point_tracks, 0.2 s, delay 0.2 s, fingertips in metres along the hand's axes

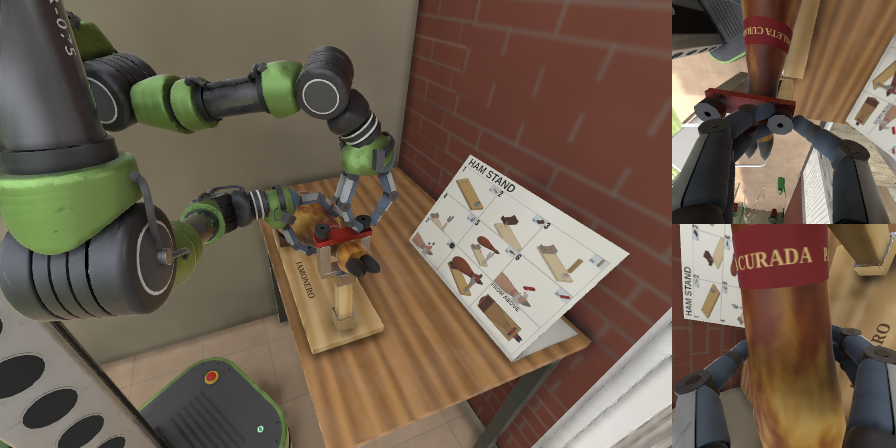R -28 12 731, 78 42 47, -49 87 4, 78, tips 0 -43 145, 12 49 146, -12 55 146. L 52 -8 569, 0 89 46, 93 -17 33, 18, tips 0 16 143, 12 -18 146, -12 -18 146. Base. Camera 646, 0 -79 -61
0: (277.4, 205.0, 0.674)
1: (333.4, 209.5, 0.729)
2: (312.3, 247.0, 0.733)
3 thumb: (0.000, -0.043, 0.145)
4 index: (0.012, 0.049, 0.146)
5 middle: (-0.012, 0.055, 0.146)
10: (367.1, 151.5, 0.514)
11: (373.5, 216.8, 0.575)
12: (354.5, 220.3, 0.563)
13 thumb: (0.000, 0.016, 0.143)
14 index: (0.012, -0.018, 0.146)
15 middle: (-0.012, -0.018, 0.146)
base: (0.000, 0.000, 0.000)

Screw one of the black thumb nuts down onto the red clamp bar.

0: (276.3, 203.4, 0.671)
1: (331.2, 210.9, 0.725)
2: (313.1, 243.0, 0.729)
3 thumb: (0.000, -0.014, 0.139)
4 index: (0.012, 0.019, 0.143)
5 middle: (-0.012, 0.021, 0.143)
10: (365.9, 151.0, 0.514)
11: (374.0, 216.1, 0.575)
12: (354.2, 220.3, 0.562)
13 thumb: (0.000, 0.018, 0.143)
14 index: (0.012, -0.020, 0.146)
15 middle: (-0.012, -0.020, 0.146)
